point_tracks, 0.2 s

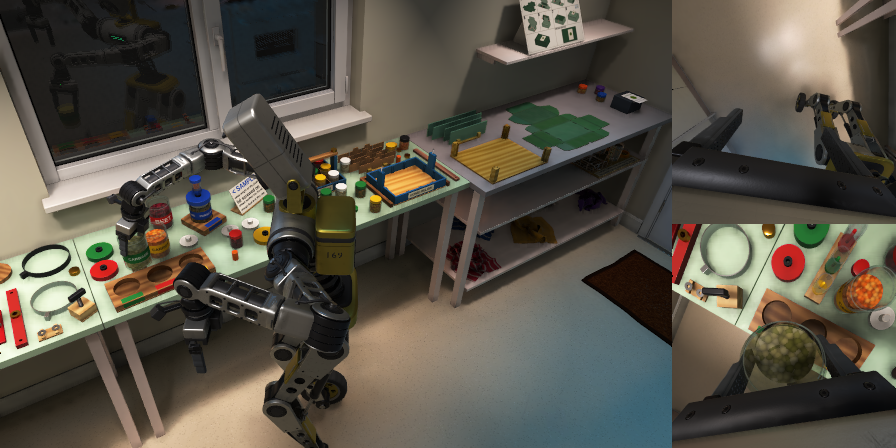R -645 61 1669, -26 71 65, 27 -59 76, 83. L -297 281 1208, -1 79 62, 2 -62 79, 110. Base. Camera 1307, 1 -79 -62
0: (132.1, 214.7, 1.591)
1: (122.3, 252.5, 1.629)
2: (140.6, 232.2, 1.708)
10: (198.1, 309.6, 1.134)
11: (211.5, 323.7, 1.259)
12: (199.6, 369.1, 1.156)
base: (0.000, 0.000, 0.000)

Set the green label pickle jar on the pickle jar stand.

0: (132.0, 214.1, 1.589)
1: (123.1, 250.9, 1.631)
2: (139.7, 232.7, 1.702)
10: (198.6, 309.7, 1.133)
11: (211.9, 323.8, 1.258)
12: (200.1, 369.2, 1.156)
base: (0.000, 0.000, 0.051)
